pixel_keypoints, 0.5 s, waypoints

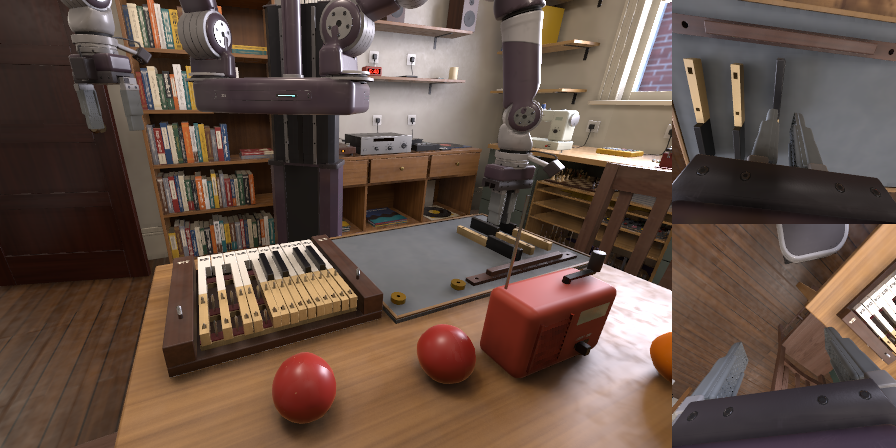R -447 -203 631, -1 93 37, 96 11 -25, 94. L 378 -14 722, -2 93 36, -95 10 -31, 17. Base. Camera 341, 1 -93 -36

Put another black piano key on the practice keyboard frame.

R264250500 L670447532655522530665518532 B500500500
